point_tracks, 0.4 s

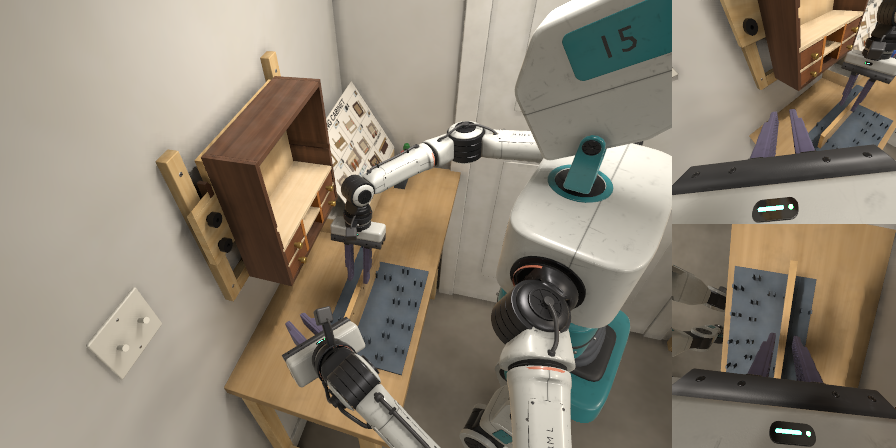R 60 138 1133, 4 83 56, -93 -17 32, 32. L -74 199 851, -39 -10 92, 84 -44 31, 22. Base. Camera 1040, -11 -70 -70
0: (357.2, 238.3, 1.067)
1: (367.1, 277.1, 1.125)
2: (348.5, 273.1, 1.141)
10: (318.9, 345.4, 0.741)
11: (306.7, 318.0, 0.858)
12: (288.3, 328.8, 0.845)
base: (0.000, 0.000, 0.000)

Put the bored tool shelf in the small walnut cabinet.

0: (357.4, 239.8, 1.070)
1: (367.3, 278.4, 1.129)
2: (348.8, 274.4, 1.145)
10: (319.0, 345.3, 0.742)
11: (306.8, 318.0, 0.858)
12: (288.3, 328.7, 0.845)
